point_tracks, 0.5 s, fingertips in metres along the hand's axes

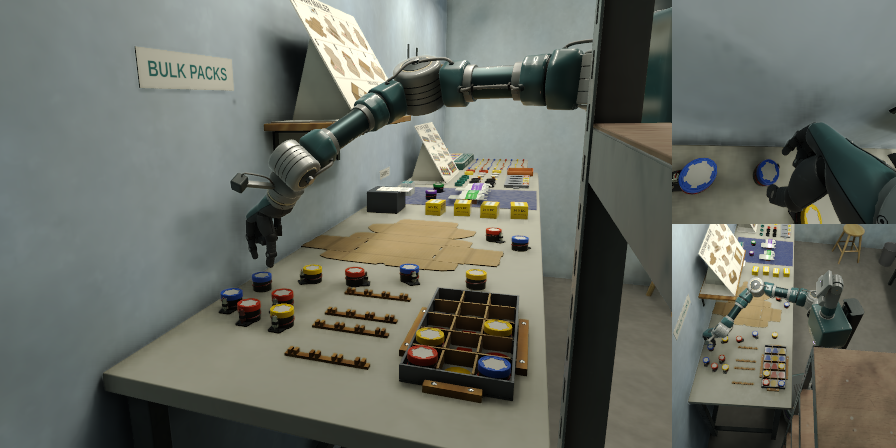R -151 66 1011, -1 97 23, -59 -19 78, 31, tips 16 15 124, 15 78 125, 6 44 74, -10 40 66, -22 39 59. Base. Camera 367, -3 -97 -23
0: (259.7, 197.6, 0.984)
1: (267.2, 258.6, 0.991)
2: (255.3, 252.7, 1.031)
3 thumb: (0.016, 0.015, 0.124)
4 index: (0.015, 0.078, 0.125)
5 middle: (0.006, 0.044, 0.074)
6 ring: (-0.010, 0.040, 0.066)
7 little: (-0.022, 0.039, 0.059)
base: (0.000, 0.000, 0.000)

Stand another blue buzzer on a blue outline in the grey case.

0: (259.0, 201.1, 0.986)
1: (266.1, 262.1, 0.993)
2: (254.3, 255.9, 1.033)
3 thumb: (0.015, 0.015, 0.124)
4 index: (0.015, 0.077, 0.125)
7 little: (-0.021, 0.039, 0.058)
